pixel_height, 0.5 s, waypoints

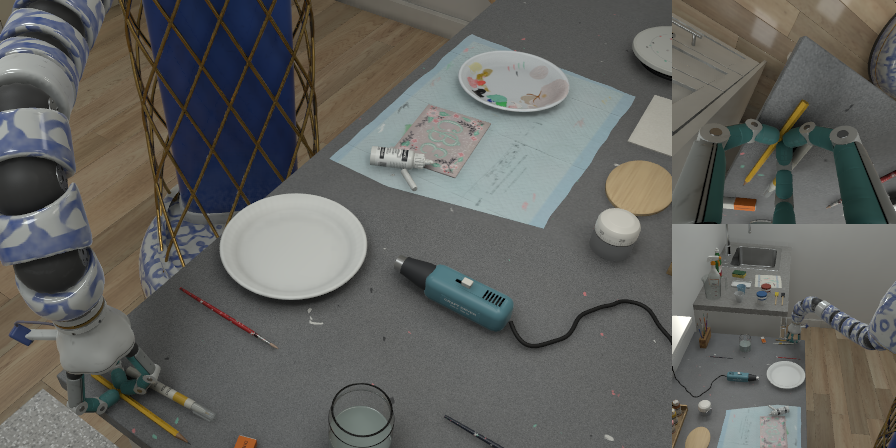R -264 782 497, 12 99 -3, 58 -5 81, 4, tips 0 -14 132, 6 4 132, -6 4 132. Camera 782, 1 70 72, 100 -1 0

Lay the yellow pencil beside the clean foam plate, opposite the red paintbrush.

R118380021500500500496t500502500i497498497m504498497
